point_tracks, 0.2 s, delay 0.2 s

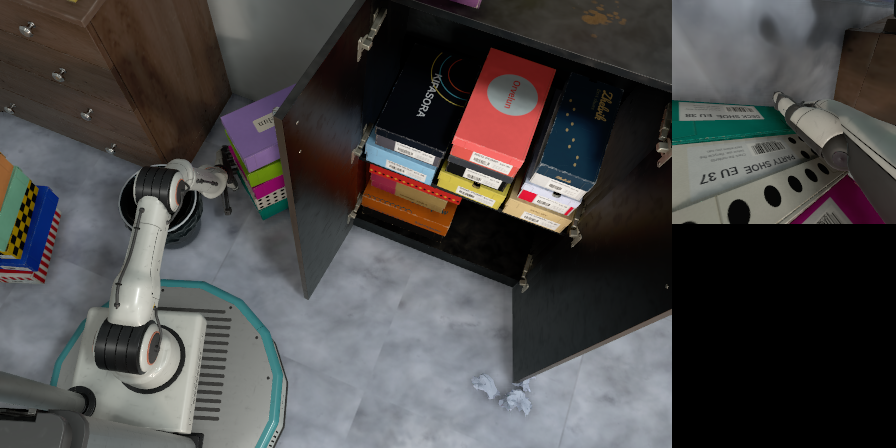R -278 -201 2019, 74 -28 60, -66 -15 74, 0, tips 92 136 113, 33 115 149, 6 120 157, -19 111 150, -45 97 130. Base. Camera 1871, 0 -38 -92
0: (225.3, 173.1, 1.947)
1: (256.5, 165.4, 2.012)
2: (253.3, 164.9, 2.027)
3: (0.092, 0.136, 0.113)
4: (0.033, 0.115, 0.149)
5: (0.006, 0.120, 0.157)
6: (-0.019, 0.111, 0.150)
7: (-0.045, 0.097, 0.130)
base: (0.000, 0.000, 0.000)

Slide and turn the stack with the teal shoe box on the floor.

0: (226.4, 182.2, 1.934)
1: (256.3, 171.7, 2.003)
2: (252.8, 171.6, 2.017)
3: (0.092, 0.136, 0.112)
4: (0.033, 0.114, 0.149)
7: (-0.045, 0.098, 0.130)
